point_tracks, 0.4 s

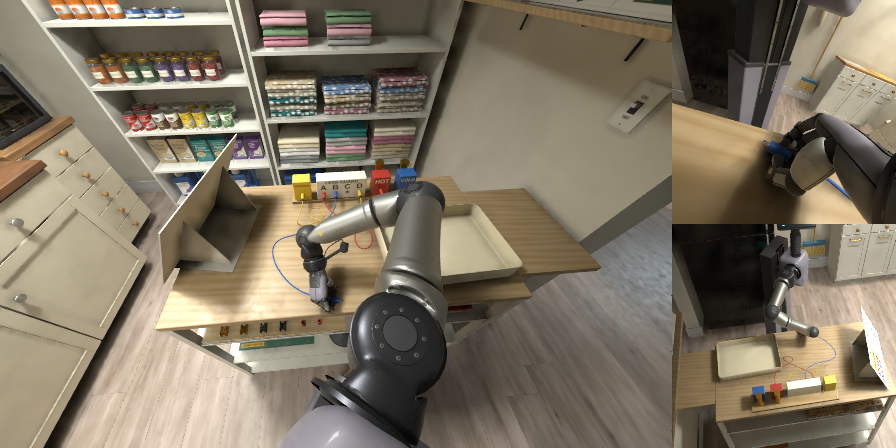R -4 222 635, 46 66 60, -23 73 -64, 4, tips 15 26 90, 16 47 92, 5 37 58, -9 34 52. Base. Head -58 49. Camera 1472, 0 -66 -75
0: (311.7, 279.7, 0.564)
1: (334.6, 297.3, 0.643)
2: (332.7, 305.3, 0.628)
3: (0.015, 0.026, 0.090)
4: (0.016, 0.047, 0.092)
5: (0.005, 0.037, 0.058)
6: (-0.009, 0.034, 0.052)
base: (0.000, 0.000, 0.000)
head: (-1.020, 0.852)

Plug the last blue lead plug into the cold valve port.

0: (311.8, 279.7, 0.564)
1: (334.5, 298.0, 0.642)
2: (332.9, 304.7, 0.629)
3: (0.015, 0.033, 0.087)
4: (0.017, 0.040, 0.088)
5: (0.005, 0.037, 0.054)
6: (-0.009, 0.034, 0.049)
